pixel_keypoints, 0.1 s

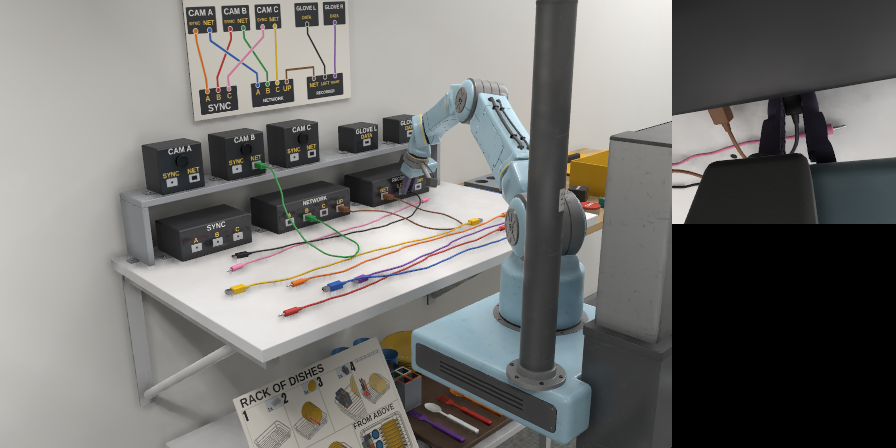R 196 -98 1947, -23 79 57, 76 -22 61, 15. Base. Camera 1401, -4 -95 -30

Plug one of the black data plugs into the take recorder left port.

R579393502564447505568445500 B500500500
